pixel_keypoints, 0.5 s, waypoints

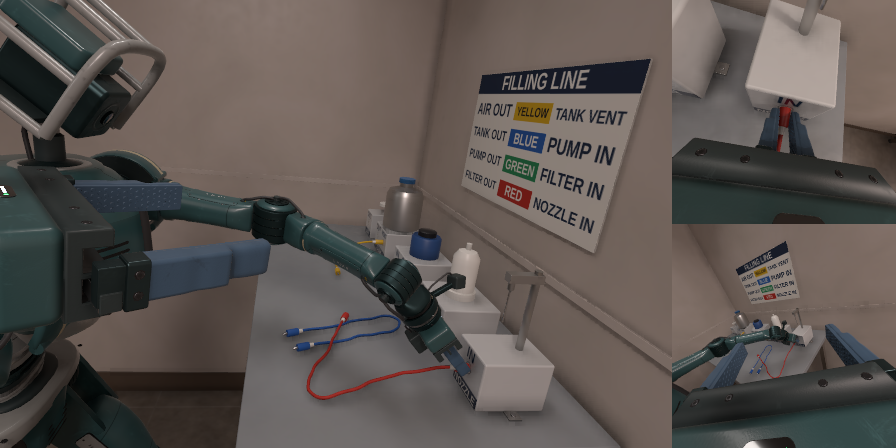R -93 -1 285, 70 -7 71, 68 35 -64, 110. L 223 252 744, 58 75 31, 13 29 -95, 15. Base. Camera 495, 10 -95 -29

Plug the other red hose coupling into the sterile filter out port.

R140521500 L587639497627720486614693510 B500500500
